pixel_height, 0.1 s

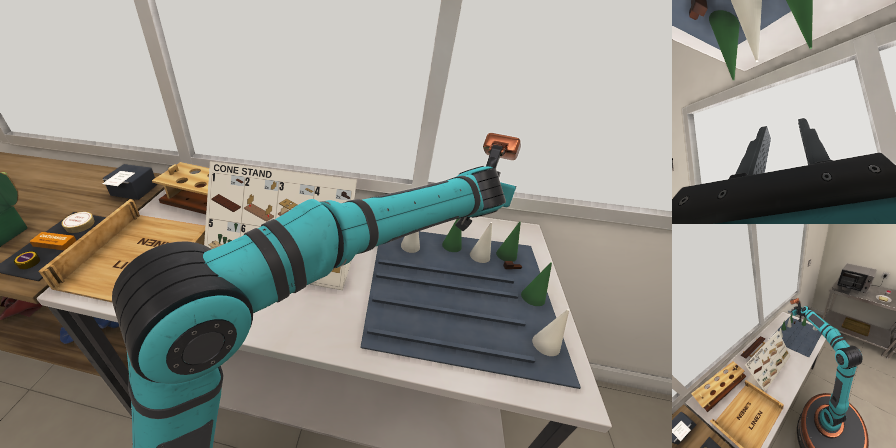R 386 459 741, 50 43 75, -84 3 54, 38. Camera 700, 0 61 79, 100 -1 0

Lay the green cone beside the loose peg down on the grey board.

R514205206513501494500
